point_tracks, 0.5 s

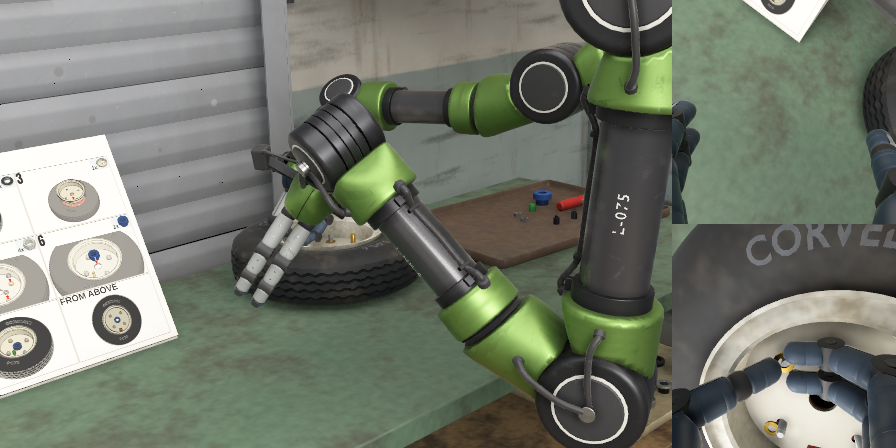R -63 31 1466, -17 96 24, 64 -8 76, 2, tips 0 -10 129, 12 9 130, -12 8 131. L -68 40 1107, -42 69 59, 36 -47 81, 126, tips 0 75 146, 12 -74 146, -12 -74 146. Base. Camera 505, -4 -96 -29
0: (307.2, 169.2, 1.437)
1: (290.4, 243.5, 1.457)
2: (299.7, 242.2, 1.474)
3: (0.000, -0.010, 0.129)
4: (0.012, 0.009, 0.130)
5: (-0.012, 0.008, 0.131)
10: (319.4, 184.3, 1.037)
11: (301.9, 227.2, 1.166)
12: (251.9, 288.4, 1.048)
13: (0.000, 0.075, 0.146)
14: (0.012, -0.074, 0.146)
15: (-0.012, -0.074, 0.146)
base: (0.000, 0.000, 0.000)

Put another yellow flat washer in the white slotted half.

0: (307.7, 170.9, 1.439)
1: (291.2, 245.1, 1.460)
2: (300.0, 243.8, 1.475)
4: (0.012, 0.008, 0.130)
5: (-0.012, 0.008, 0.130)
10: (319.3, 184.3, 1.037)
11: (301.8, 227.2, 1.166)
12: (251.8, 288.4, 1.048)
13: (0.000, 0.074, 0.146)
15: (-0.012, -0.073, 0.147)
